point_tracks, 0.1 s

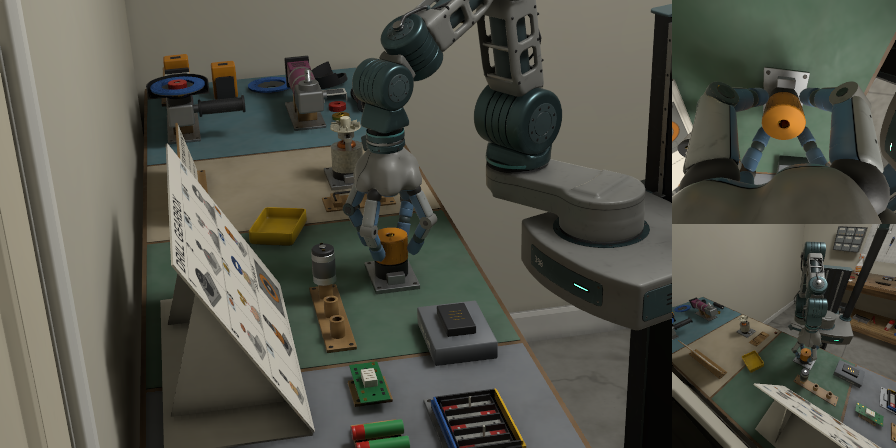R 87 26 1794, 6 91 41, 87 15 -47, 61, tips 0 -40 157, 41 0 157, 0 40 157, -40 0 158. Base. Camera 838, -6 -91 -41
0: (386.1, 169.7, 1.744)
1: (367.2, 235.2, 1.813)
2: (412.3, 243.4, 1.775)
3: (0.000, -0.040, 0.157)
4: (0.041, 0.000, 0.157)
5: (0.000, 0.040, 0.157)
6: (-0.040, 0.000, 0.158)
base: (0.000, 0.000, 0.000)

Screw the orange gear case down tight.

0: (386.1, 169.3, 1.745)
1: (366.9, 234.9, 1.813)
2: (412.4, 242.8, 1.776)
4: (0.040, 0.000, 0.157)
6: (-0.040, 0.000, 0.157)
